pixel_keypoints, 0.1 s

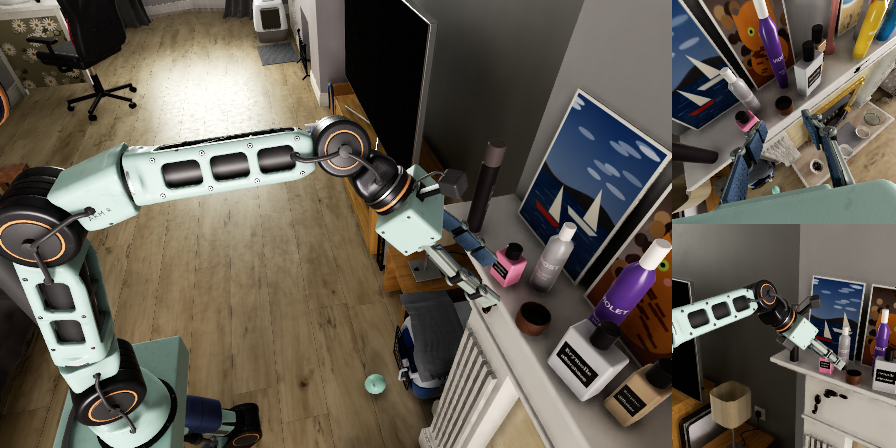R 210 71 579, 73 59 34, -23 68 -69, 63. Camera 555, -3 -72 -69

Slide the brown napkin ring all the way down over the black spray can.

R617518508666558510670625511
